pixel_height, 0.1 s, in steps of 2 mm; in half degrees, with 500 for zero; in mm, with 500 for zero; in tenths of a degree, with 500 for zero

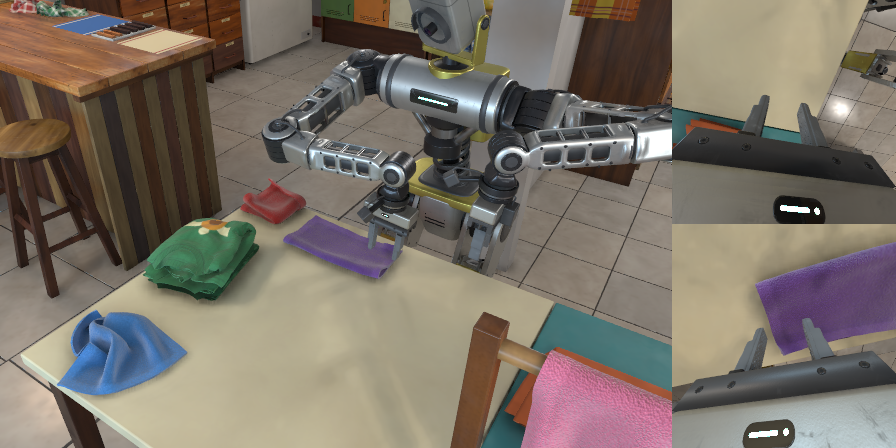R 112 772 1041, -8 100 5, -84 -9 53, 51. L 281 659 895, -8 100 5, 54 0 84, 40. Base. Camera 1659, 0 56 83, 100 -1 0

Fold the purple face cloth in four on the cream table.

R383253435500500501500 B500500500
